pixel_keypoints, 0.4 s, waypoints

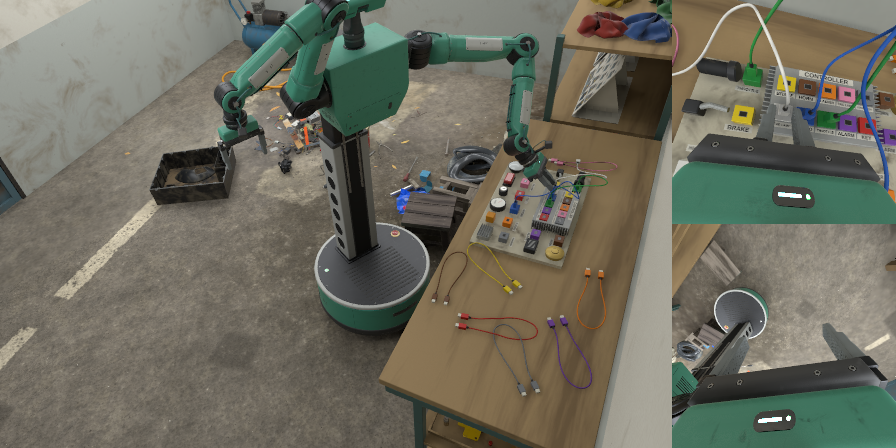R -272 -203 1671, 12 72 68, -85 43 -31, 110. L 804 -145 2043, 70 69 19, -48 64 -60, 24. Base. Camera 1471, -12 -72 -68

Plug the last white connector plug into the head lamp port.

R401350500429387500391412500 L690381481708423483711412483 B500500500
